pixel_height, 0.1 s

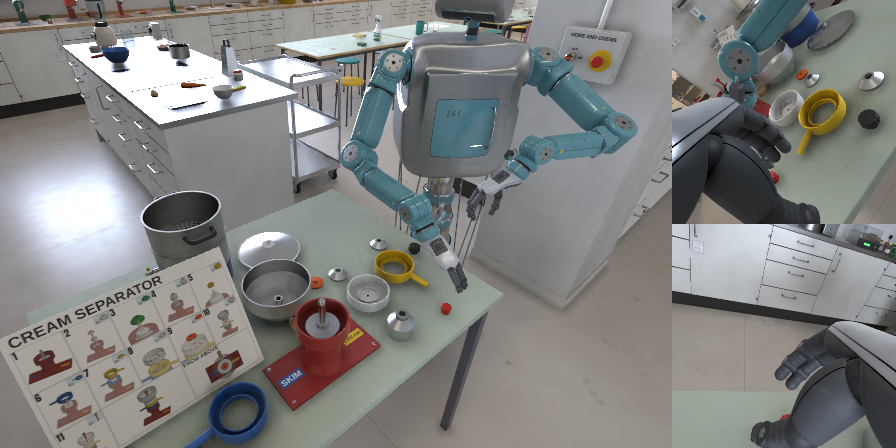R 328 728 780, 43 90 1, 18 -7 -98, 47, tips 15 16 125, 21 78 126, 4 78 125. L 428 624 950, -9 100 -3, 92 9 37, 58, tips 15 -10 124, 21 -83 125, 4 -83 125. Base. Camera 824, 0 57 82, 100 0 0

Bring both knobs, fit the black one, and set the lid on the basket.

R449292065506515494501t500500500i500500500m500500500 L469214185502515493501t500500500i500500500m500500500 B500500500
